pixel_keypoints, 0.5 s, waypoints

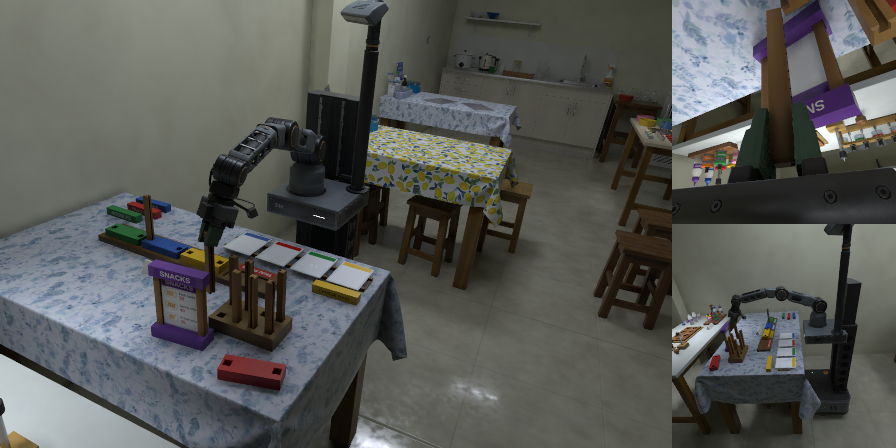R -330 41 1231, -33 93 13, 73 34 -60, 17. Base. Camera 839, 8 -90 -42

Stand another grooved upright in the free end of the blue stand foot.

R367447522351501536350506540 B500500500
